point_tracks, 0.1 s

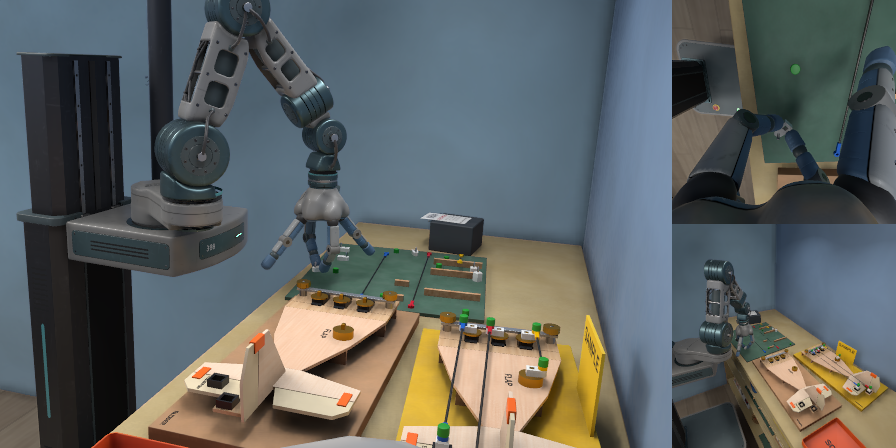R -33 79 1369, -4 97 23, 50 22 -84, 11, tips 0 -14 158, 121 0 141, 0 15 158, -120 0 142. Base. Camera 1254, 4 -97 -24
0: (321.0, 204.4, 1.341)
1: (315.6, 259.3, 1.382)
2: (322.8, 263.3, 1.356)
3: (0.000, -0.014, 0.158)
4: (0.121, 0.000, 0.141)
5: (0.000, 0.015, 0.158)
6: (-0.120, 0.000, 0.142)
base: (0.000, 0.000, 0.000)

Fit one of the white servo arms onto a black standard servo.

0: (321.6, 196.2, 1.301)
1: (317.9, 253.6, 1.338)
2: (321.5, 256.4, 1.321)
3: (0.000, -0.013, 0.157)
5: (0.000, 0.012, 0.156)
6: (-0.120, 0.000, 0.141)
